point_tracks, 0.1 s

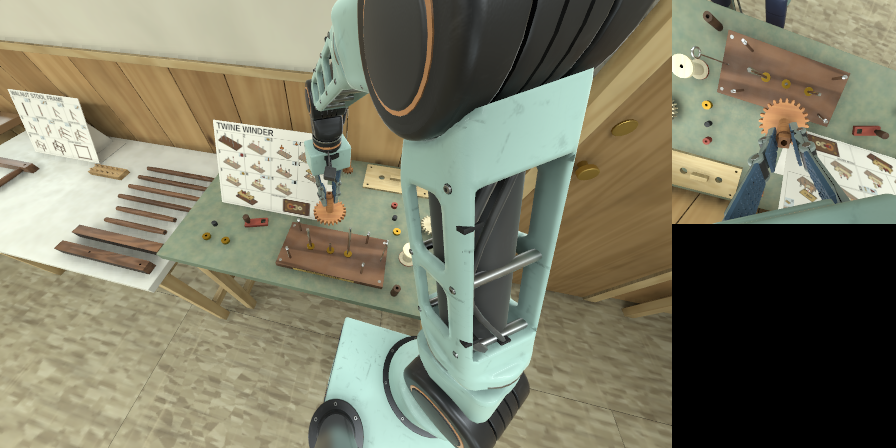R -19 -77 651, 0 56 83, -94 28 -19, 22. Base. Camera 691, 0 -57 -82
0: (327.1, 164.1, 0.552)
1: (335.0, 194.6, 0.655)
2: (321.5, 198.3, 0.647)
base: (0.000, 0.000, 0.000)

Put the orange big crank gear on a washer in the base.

0: (312.3, 167.7, 0.521)
1: (319.5, 200.5, 0.621)
2: (312.4, 201.9, 0.618)
